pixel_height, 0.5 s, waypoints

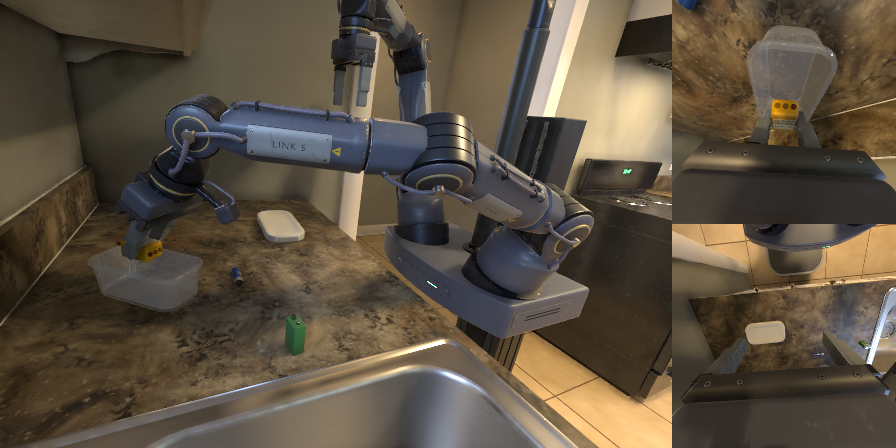R 26 -27 760, 0 100 0, 40 0 -92, 110. L -282 222 459, -51 85 15, -28 0 -96, 33. Camera 307, 3 33 94, 100 -9 0

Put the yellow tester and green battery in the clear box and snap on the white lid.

R348099334 L145273034500500500496
